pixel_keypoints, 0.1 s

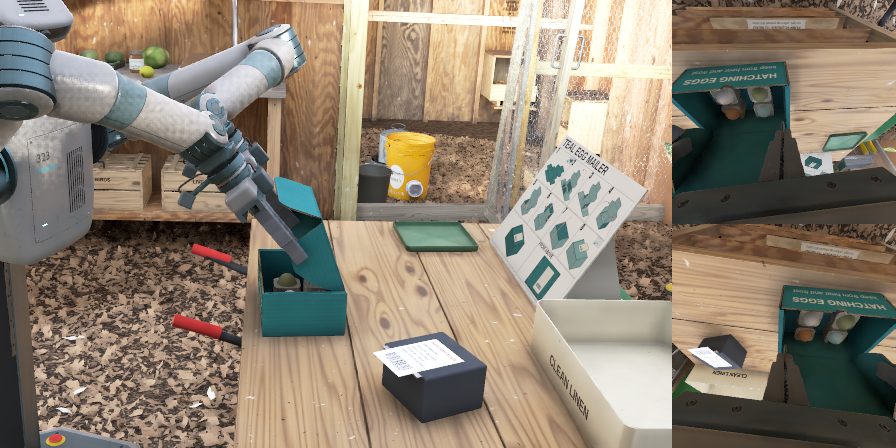R -64 51 1371, 60 74 32, -7 -35 93, 3. L -87 -8 1534, 59 72 37, -20 -32 93, 2. Base. Camera 1510, 5 -94 -33

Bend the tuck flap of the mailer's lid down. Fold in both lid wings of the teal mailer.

R400499506453569503452560507 L397452506444507505446514502 B500500500
